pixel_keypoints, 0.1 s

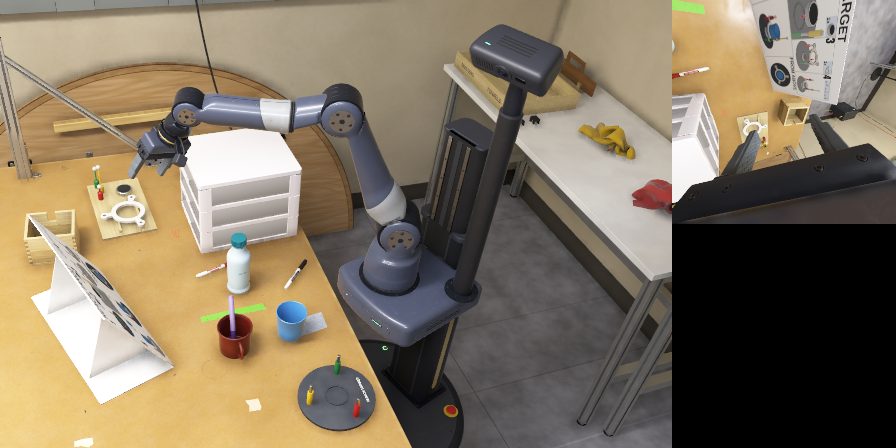R -451 -126 1685, -57 59 57, -63 13 -77, 72. Base. Camera 1407, 9 -77 -63

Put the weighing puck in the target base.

R333371500 B520445503
